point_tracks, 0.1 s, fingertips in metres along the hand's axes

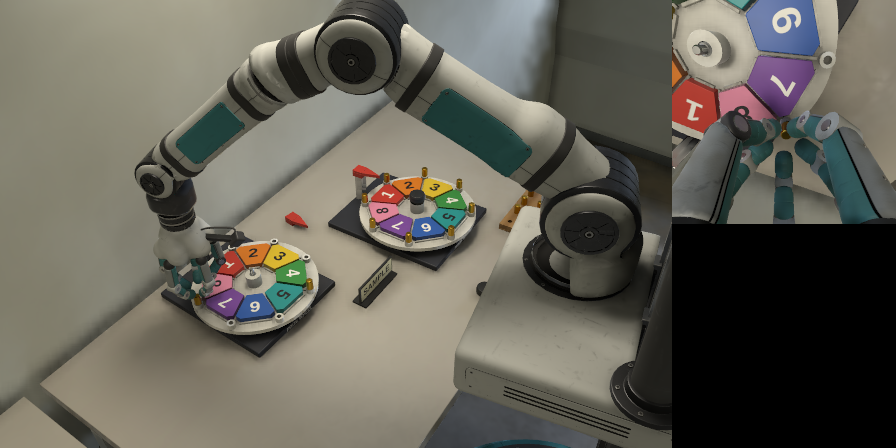R -252 110 1185, 7 77 63, -90 32 -29, 22, tips 0 -18 146, 18 -6 147, 11 15 146, -12 16 146, -18 -6 146. Base. Camera 912, -7 -77 -63
0: (181.2, 233.2, 1.109)
1: (206.8, 279.6, 1.191)
2: (184.8, 287.7, 1.179)
3 thumb: (0.000, -0.018, 0.146)
4 index: (0.018, -0.006, 0.147)
5 middle: (0.011, 0.015, 0.146)
6 ring: (-0.012, 0.016, 0.146)
7 little: (-0.018, -0.006, 0.146)
base: (0.000, 0.000, 0.000)

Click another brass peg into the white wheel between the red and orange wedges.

0: (202.0, 220.9, 1.110)
1: (226.1, 268.1, 1.192)
2: (204.5, 276.0, 1.180)
3 thumb: (0.000, -0.018, 0.147)
5 middle: (0.011, 0.015, 0.147)
6 ring: (-0.011, 0.015, 0.146)
7 little: (-0.018, -0.006, 0.147)
